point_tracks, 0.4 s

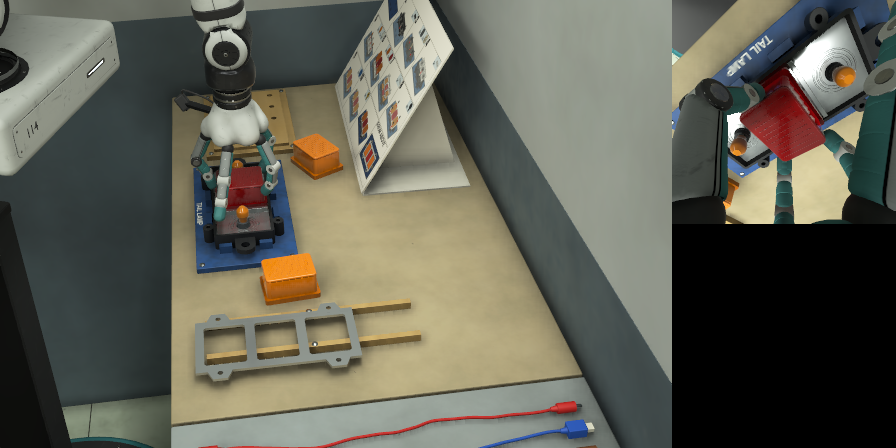R -160 -76 1577, 0 77 63, 99 -9 11, 80, tips 0 -43 149, 112 -36 130, 30 41 149, -29 41 148, -112 -36 130. Base. Camera 901, -3 -82 -57
0: (232.9, 115.1, 1.501)
1: (207.6, 179.2, 1.572)
2: (268.1, 174.0, 1.582)
3: (0.000, -0.043, 0.149)
4: (0.112, -0.036, 0.130)
5: (0.030, 0.041, 0.149)
6: (-0.029, 0.041, 0.148)
7: (-0.112, -0.036, 0.130)
base: (0.000, 0.000, 0.000)

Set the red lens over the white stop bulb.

0: (233.0, 115.2, 1.514)
1: (212.7, 181.0, 1.579)
2: (263.9, 176.6, 1.588)
3: (0.000, -0.037, 0.148)
4: (0.114, -0.037, 0.128)
5: (0.027, 0.037, 0.148)
6: (-0.025, 0.035, 0.148)
7: (-0.114, -0.037, 0.128)
